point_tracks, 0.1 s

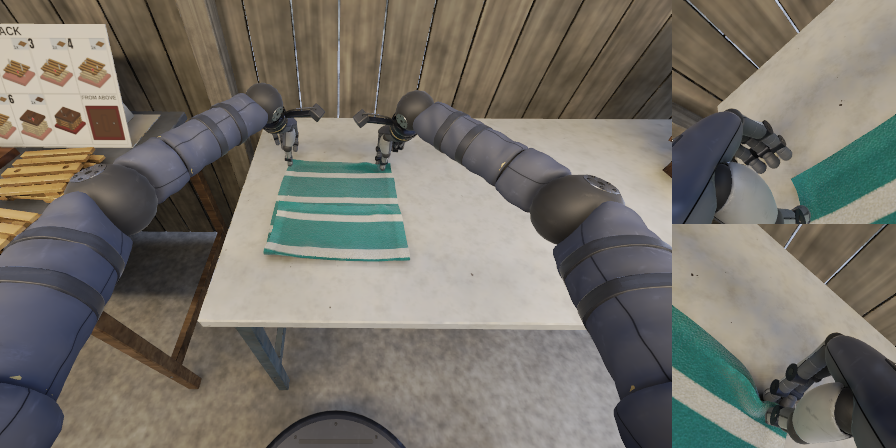R 125 -165 756, -4 67 74, -5 -74 67, 0, tips 16 37 126, 26 52 126, 6 53 127, -10 43 56, -22 41 51. L -121 -191 762, 0 63 77, -5 77 -63, 46, tips 15 -16 125, 21 -77 126, 4 -77 125, -12 -78 121, -27 -80 109. Base. Head 0 49. Camera 485, 0 -66 -75
0: (389.6, 119.8, 0.667)
1: (382.2, 164.1, 0.749)
2: (380.9, 159.6, 0.763)
3: (0.016, 0.037, 0.126)
4: (0.026, 0.052, 0.126)
5: (0.006, 0.053, 0.127)
6: (-0.010, 0.043, 0.056)
7: (-0.022, 0.041, 0.051)
10: (284.6, 111.2, 0.669)
11: (288.7, 160.5, 0.741)
12: (292.3, 145.6, 0.783)
13: (0.015, -0.016, 0.125)
14: (0.021, -0.077, 0.126)
15: (0.004, -0.077, 0.125)
16: (-0.012, -0.078, 0.121)
17: (-0.027, -0.080, 0.109)
base: (0.000, 0.000, 0.000)
head: (-0.001, 0.850)

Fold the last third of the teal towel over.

0: (389.7, 119.8, 0.667)
1: (382.2, 164.1, 0.750)
2: (381.0, 159.6, 0.763)
3: (0.022, 0.083, 0.100)
4: (0.016, 0.028, 0.114)
5: (0.004, 0.030, 0.112)
6: (-0.010, 0.044, 0.056)
7: (-0.021, 0.041, 0.052)
10: (288.7, 114.3, 0.674)
11: (292.4, 162.9, 0.746)
12: (295.8, 148.0, 0.788)
17: (-0.028, -0.080, 0.109)
